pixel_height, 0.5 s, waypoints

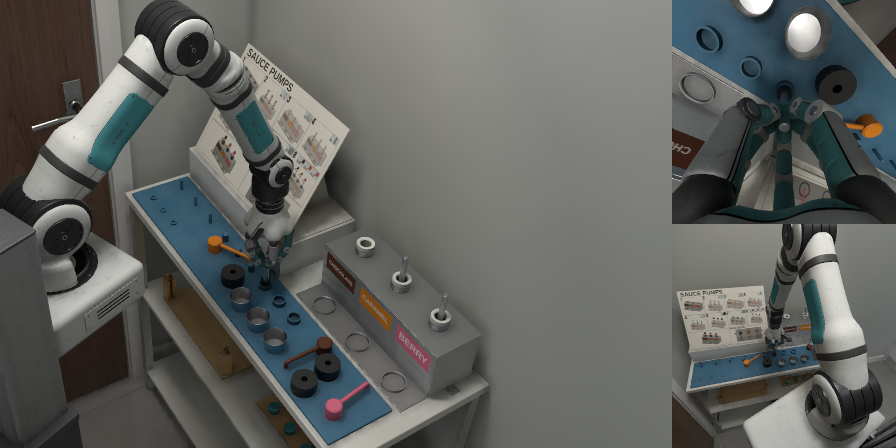R -39 1238 1348, 0 100 0, -29 0 96, 9, tips 0 -12 146, 11 -4 147, 7 10 146, -7 10 146, -11 -3 147. Base. Camera 1330, 6 64 77, 100 -9 0

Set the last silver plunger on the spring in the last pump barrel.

R294231172500500500491t500513492i479506485m488483487r511485488l522506485 B500500500
